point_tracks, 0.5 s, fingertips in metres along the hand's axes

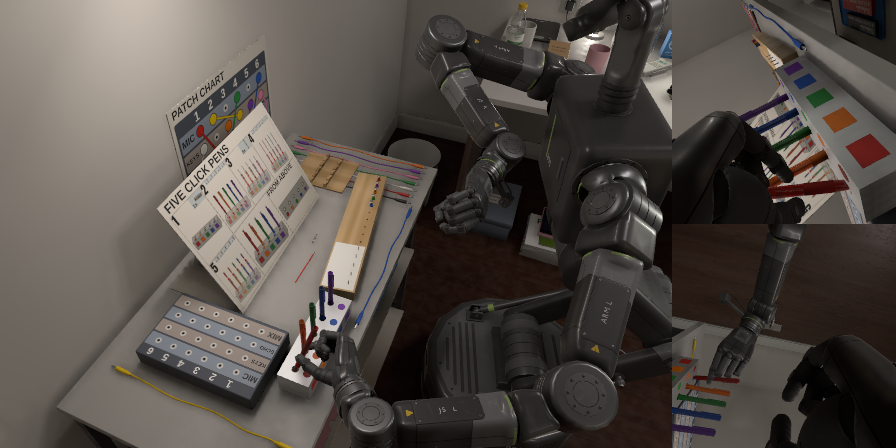R 197 -1 988, -90 42 10, 15 51 -85, 4, tips 17 33 106, 18 61 108, 6 43 74, -10 40 66, -21 39 60. L -53 237 921, -83 -11 54, -50 56 -66, 6, tips 15 -32 125, 16 -62 126, 6 -43 74, -10 -40 66, -21 -39 60. Base. Camera 1695, 0 -71 -70
0: (491.5, 196.8, 0.977)
1: (432.9, 219.5, 0.998)
2: (436.8, 225.7, 0.978)
3 thumb: (0.017, 0.033, 0.106)
4 index: (0.018, 0.061, 0.108)
5 middle: (0.006, 0.043, 0.074)
6 ring: (-0.010, 0.040, 0.066)
7 little: (-0.021, 0.039, 0.060)
10: (362.6, 369.3, 0.856)
11: (302.6, 357.1, 0.912)
12: (310.2, 346.8, 0.930)
13 thumb: (0.015, -0.032, 0.125)
14 index: (0.016, -0.062, 0.126)
15 middle: (0.006, -0.043, 0.074)
16 ring: (-0.010, -0.040, 0.066)
17 little: (-0.021, -0.039, 0.060)
base: (0.000, 0.000, 0.000)

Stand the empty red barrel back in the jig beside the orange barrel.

0: (491.6, 196.8, 0.977)
1: (433.0, 219.5, 0.998)
2: (436.8, 225.7, 0.978)
3 thumb: (0.018, 0.033, 0.107)
5 middle: (0.006, 0.044, 0.074)
10: (363.2, 368.0, 0.858)
11: (302.3, 357.0, 0.912)
12: (309.9, 346.7, 0.930)
13 thumb: (0.015, -0.031, 0.125)
14 index: (0.015, -0.062, 0.126)
15 middle: (0.006, -0.044, 0.074)
16 ring: (-0.010, -0.040, 0.065)
17 little: (-0.021, -0.039, 0.059)
